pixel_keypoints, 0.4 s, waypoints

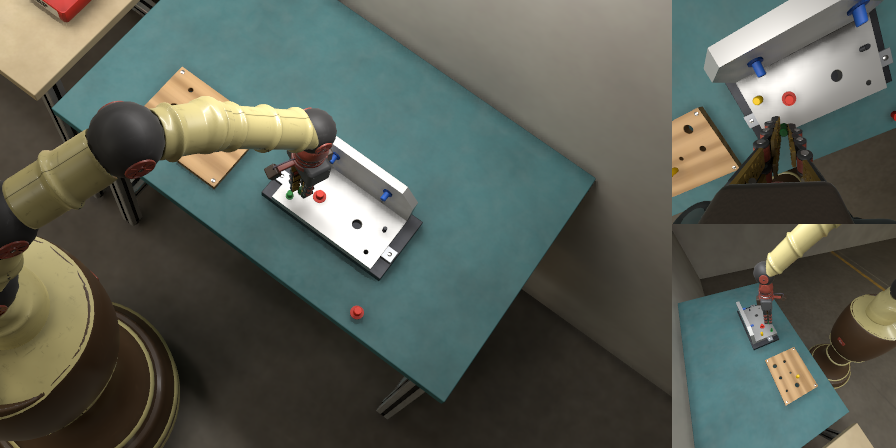R -70 -78 1794, -11 33 94, 50 83 -23, 11. Base. Camera 1783, 10 -33 -94

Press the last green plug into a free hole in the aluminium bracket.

R536487488524511487532520490 B500500500
